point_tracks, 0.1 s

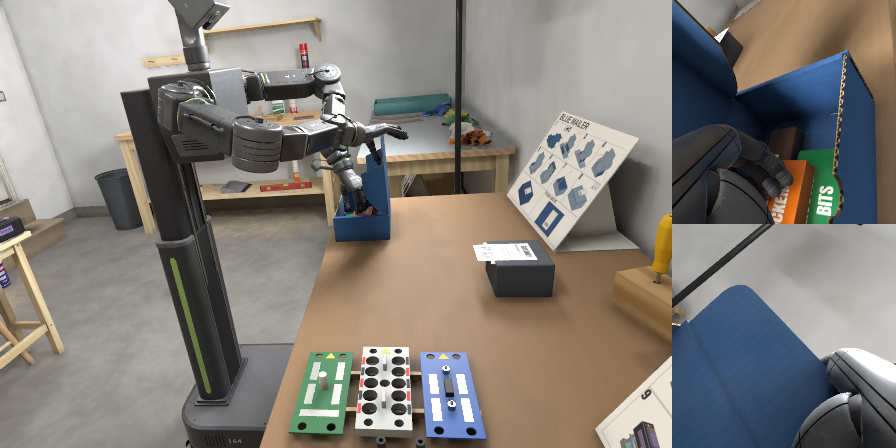R 151 -206 1178, 64 61 47, 61 -78 17, 81, tips 13 -11 103, 18 90 104, 3 90 105, -11 90 102, -23 88 86. L 51 -48 1291, 8 91 40, -57 -29 77, 40, tips 13 -13 104, 17 -66 105, 3 -66 105, -11 -67 102, -23 -68 92. Base. Camera 1360, -10 -92 -38
0: (363.1, 118.0, 1.122)
1: (378.6, 162.7, 1.170)
2: (399.8, 135.8, 1.187)
3: (0.013, -0.011, 0.103)
4: (0.018, 0.090, 0.104)
5: (0.003, 0.090, 0.105)
6: (-0.011, 0.090, 0.102)
7: (-0.023, 0.088, 0.086)
10: (349.1, 169.7, 1.243)
11: (346.0, 204.9, 1.314)
12: (357.7, 210.0, 1.268)
13: (0.013, -0.013, 0.104)
14: (0.017, -0.066, 0.105)
15: (0.003, -0.066, 0.105)
16: (-0.011, -0.067, 0.102)
17: (-0.023, -0.068, 0.092)
base: (0.000, 0.000, 0.000)

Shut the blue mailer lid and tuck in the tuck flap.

0: (359.4, 123.2, 1.128)
1: (375.6, 167.2, 1.176)
2: (396.4, 140.1, 1.192)
7: (-0.023, 0.089, 0.086)
10: (349.6, 172.2, 1.246)
11: (345.6, 206.7, 1.320)
12: (358.0, 212.6, 1.272)
14: (0.017, -0.071, 0.106)
15: (0.004, -0.067, 0.106)
16: (-0.011, -0.066, 0.102)
